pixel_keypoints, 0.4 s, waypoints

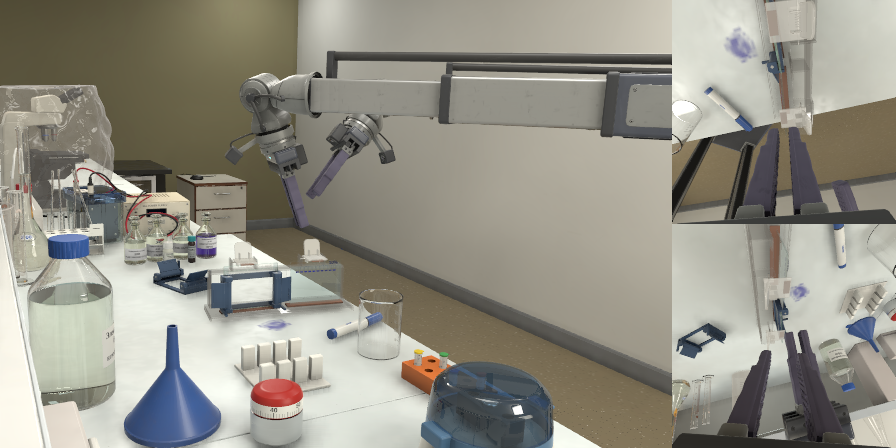R -38 -64 1227, -54 79 -28, 34 -10 -94, 28. L -65 -8 1191, 27 92 29, -34 -19 92, 10. Camera 395, 4 -98 -19

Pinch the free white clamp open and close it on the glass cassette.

R513375499475448499483443499 L445397499462487499467491499
